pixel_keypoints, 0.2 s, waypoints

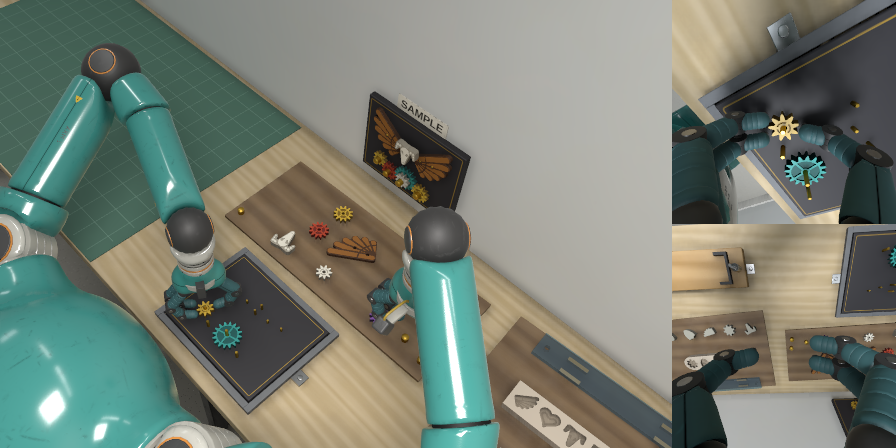R 106 161 925, -4 62 78, -71 -57 42, 50, tips 0 -34 131, 12 33 132, -12 33 132. L -239 156 1201, -5 62 78, 97 -16 19, 28, tips 0 24 130, 12 -22 131, -12 -22 131. Base. Camera 1074, 4 -61 -79

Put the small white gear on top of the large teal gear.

R585601499593694499554643501t500500500i500500500m500500500 L362561489382614490359621490t500500500i500500500m500500500 B500500500
